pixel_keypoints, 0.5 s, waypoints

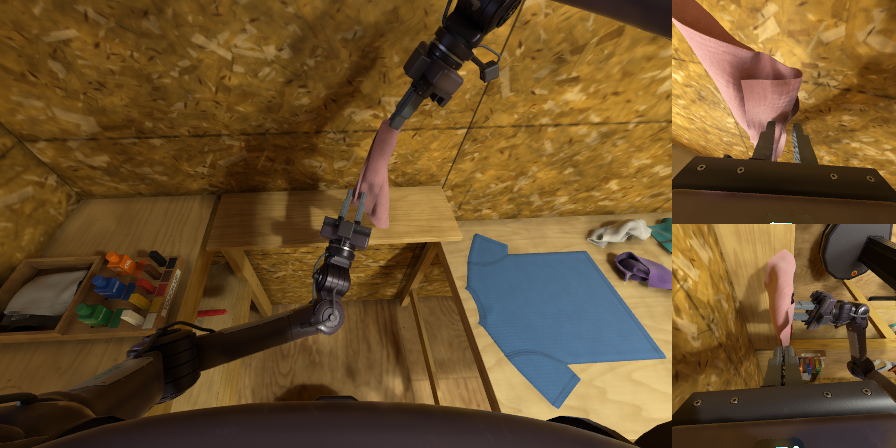R 116 -199 508, -47 57 67, 12 80 -59, 2. L 49 -67 637, 28 -93 24, -96 -26 10, 22. Base. Head 0 52. Camera 1635, 0 -62 -79

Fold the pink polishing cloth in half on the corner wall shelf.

R605253500557341497559349504 L506527500516456498524460502 B500500500 E500500
